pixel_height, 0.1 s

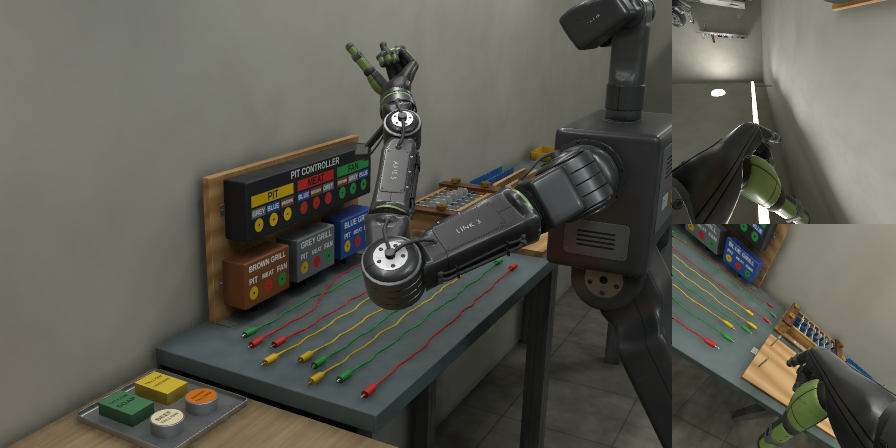R 603 473 1946, 0 100 0, -85 0 52, 72, tips 15 -12 123, 16 105 124, 6 44 74, -10 40 67, -21 39 59. L 62 96 1526, -53 -75 39, -57 -2 -82, 72, tips 15 12 123, 16 -105 124, 6 -44 74, -10 -40 66, -22 -39 60. Base. Camera 653, 0 28 96, 100 0 0

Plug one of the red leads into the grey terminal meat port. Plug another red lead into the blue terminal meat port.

R573188180500500500499t500500500i500500500m500500501r500500499l499500501 L338083492495490459501t500500500i500500500m500500501r500500500l500500500 B500500500
